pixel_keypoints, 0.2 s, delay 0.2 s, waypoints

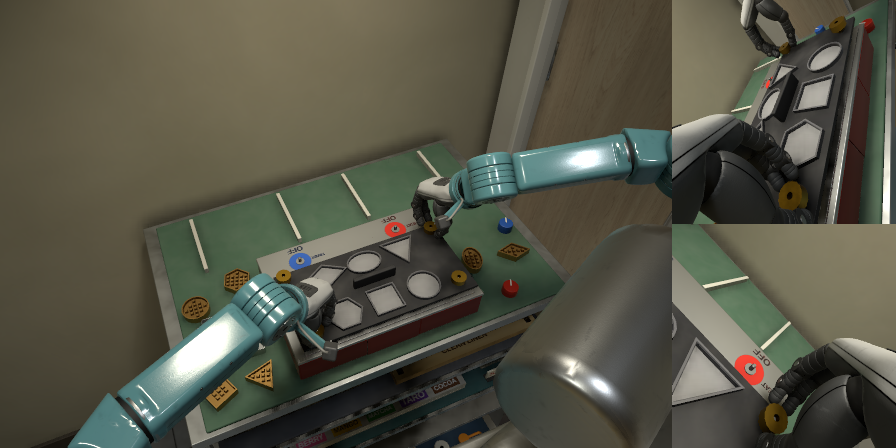R 180 3 1009, 4 68 73, -46 -64 61, 27, tips 15 25 124, 25 67 125, 6 68 125. L -31 169 865, 2 68 73, -35 69 -63, 28, tips 16 -25 124, 24 -68 125, 6 -68 125. Base. Camera 1683, -3 -68 -73

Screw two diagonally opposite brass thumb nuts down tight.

R601431501608506508581496494t500500501i499501501m500501500 L475589501484673501475637502t499500500i499499500m501500500 B500500500
